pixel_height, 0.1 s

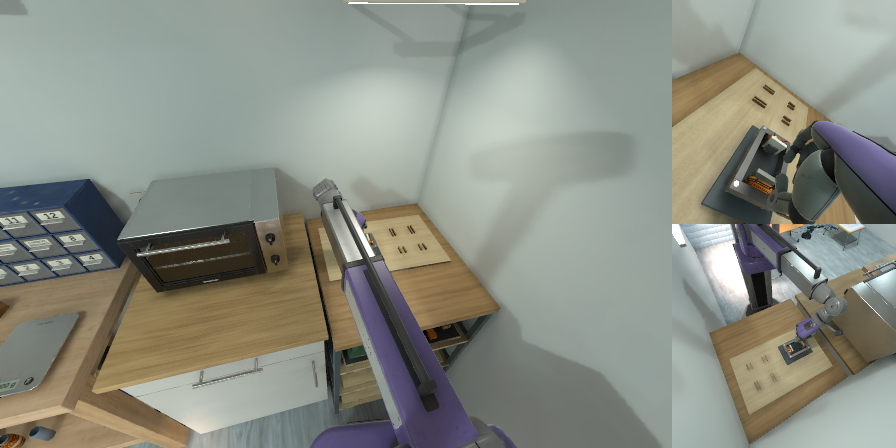R 63 660 698, -7 100 0, 100 7 6, 3, tips 17 32 104, 18 64 105, 6 36 87, -9 31 78, -18 32 70. Base. Camera 787, 0 66 75, 100 0 0

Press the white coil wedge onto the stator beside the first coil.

R352225164500500500499t500499500i500500500m500500500r500500499l501500500 B500500500
